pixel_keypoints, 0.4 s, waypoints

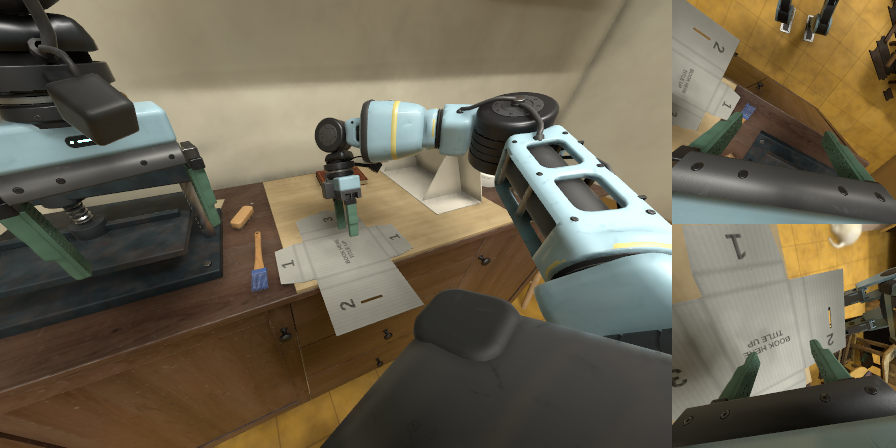R 27 8 541, 14 96 24, 31 19 -93, 70. L -197 13 240, 0 79 62, -75 41 -52, 110. Base. Head -41 38. Camera 428, 0 -79 -61

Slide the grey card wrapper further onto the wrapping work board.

R504451544509519491512523599
